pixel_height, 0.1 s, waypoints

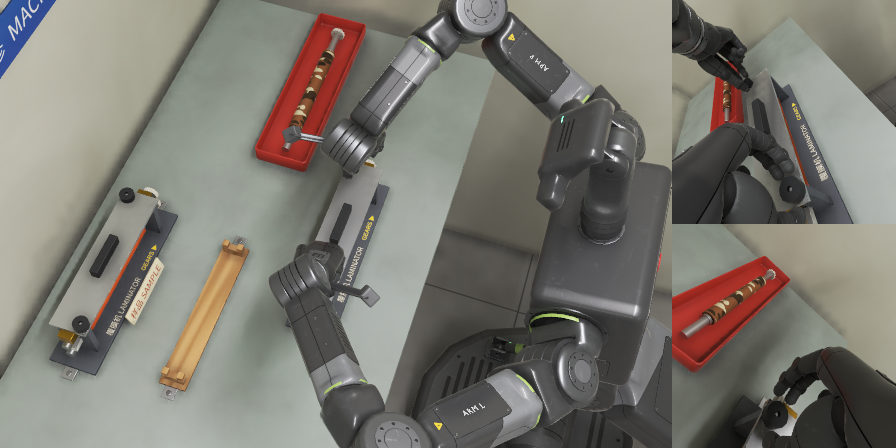R 43 1333 947, 0 100 1, 24 -1 97, 35, tips 15 22 124, 24 72 125, 6 71 125, -10 41 65, -21 39 59. L 0 1333 686, 1 100 -1, -24 -1 -97, 35, tips 15 -22 124, 23 -72 126, 7 -72 126, -10 -40 66, -22 -39 60. Base. Camera 1456, 1 85 52, 100 -1 0

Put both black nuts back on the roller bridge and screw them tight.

R351162123499429500499t500500500i500500500m500500500r500499501l500500500 L328284124500429501499t500500500i500500500m500501500r500500500l500500500 B500500500
